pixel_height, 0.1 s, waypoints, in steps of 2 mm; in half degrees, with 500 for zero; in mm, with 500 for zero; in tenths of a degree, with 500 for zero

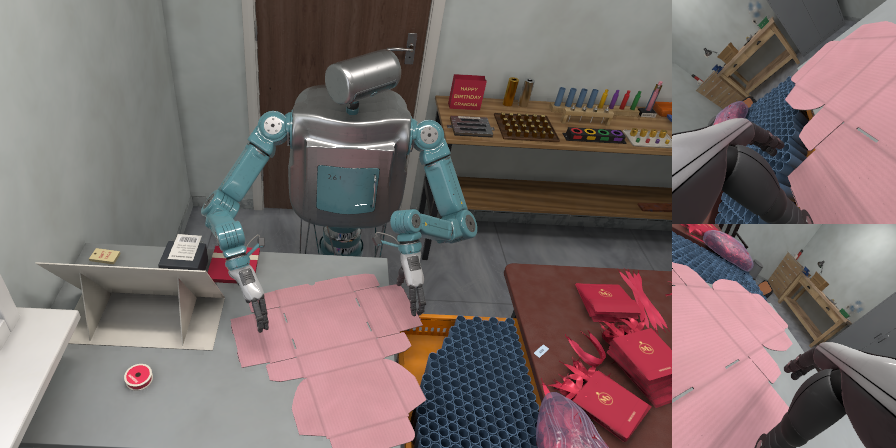R -160 1164 1001, 5 99 -9, 46 -10 -88, 96, tips 15 -12 123, 21 106 124, 4 106 125. L 264 1184 1094, 0 100 0, -32 0 95, 96, tips 15 12 123, 21 -106 124, 4 -106 125. Base. Camera 2041, 3 64 77, 100 -5 0

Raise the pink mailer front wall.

R252325431503517503500t500500500i500500500m500500500 L407296428500501501500 B500499500
